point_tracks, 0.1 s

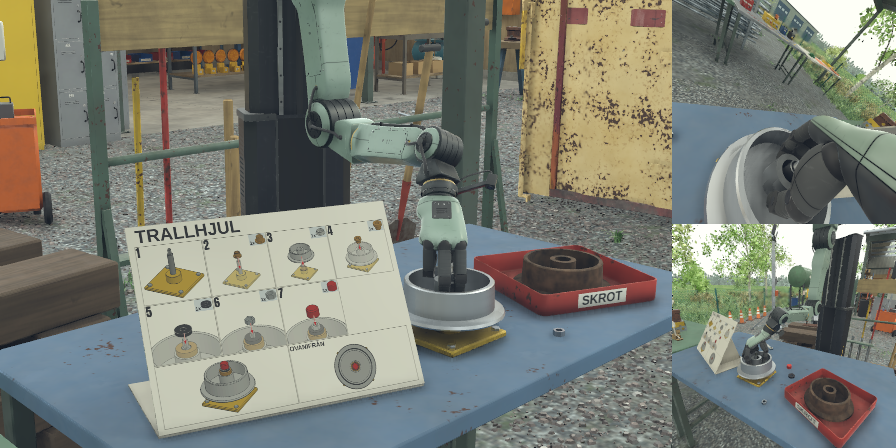R 200 116 1641, 0 97 25, -7 25 -97, 45, tips 19 22 148, 31 87 150, 7 87 150, -13 52 67. Base. Camera 614, 0 -97 -25
0: (450.5, 223.1, 1.611)
1: (447.7, 283.3, 1.672)
2: (449.5, 295.1, 1.609)
3: (0.019, 0.022, 0.148)
4: (0.031, 0.087, 0.150)
5: (0.007, 0.087, 0.150)
6: (-0.013, 0.052, 0.067)
base: (0.000, 0.000, 0.000)

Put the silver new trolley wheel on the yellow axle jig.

0: (450.3, 224.3, 1.612)
1: (447.3, 284.3, 1.674)
2: (449.1, 296.3, 1.611)
3: (0.019, 0.023, 0.148)
4: (0.031, 0.088, 0.150)
5: (0.007, 0.088, 0.150)
